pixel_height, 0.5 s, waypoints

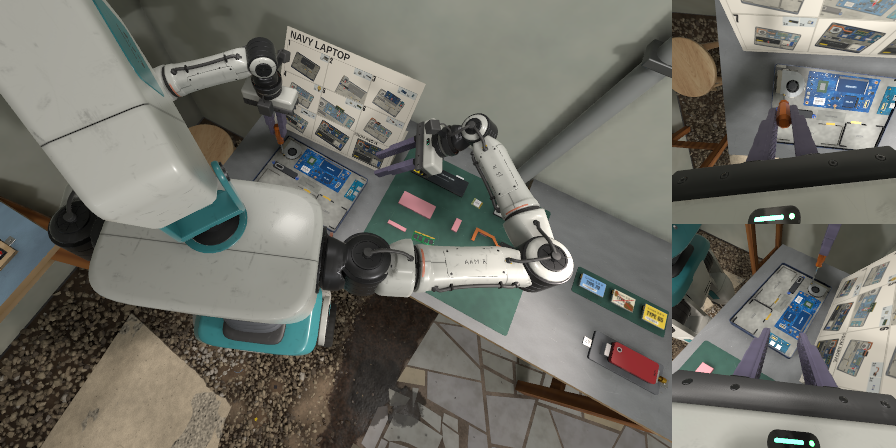R 143 765 435, -70 71 8, 12 0 99, 44. L -144 796 557, -1 100 0, 96 1 -28, 20. Base. Camera 940, 3 95 32, 100 -3 0

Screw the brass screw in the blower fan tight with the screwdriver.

R380163176 L278131140500637499490
